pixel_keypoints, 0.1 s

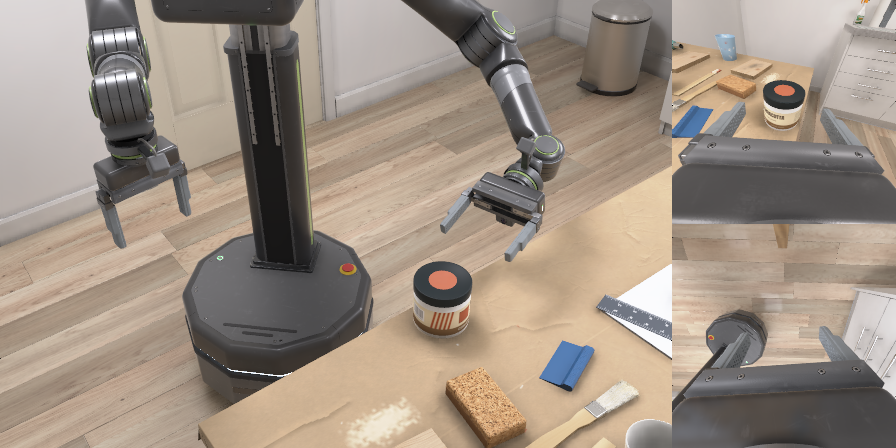R -274 -2 1098, 5 79 61, -75 43 -50, 100. L 230 23 1192, -62 66 -42, -76 -37 53, 110. Camera 860, -5 -79 -61

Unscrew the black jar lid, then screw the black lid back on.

R300395500 L679445499608493499676538498
